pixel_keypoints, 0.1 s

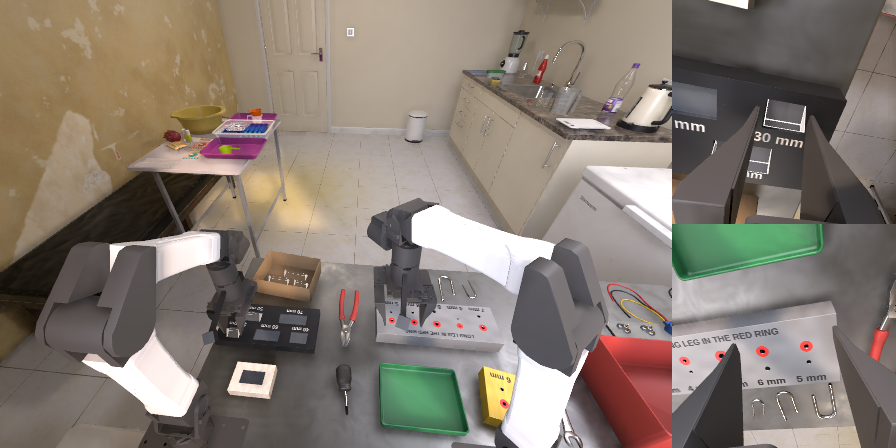R 148 215 596, 7 82 56, -99 1 11, 75. L -256 262 667, 1 80 60, -100 -5 8, 39. Camera 658, 0 -79 -62

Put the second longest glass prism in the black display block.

R570587500587644500544642500 L383608494384654493407657493
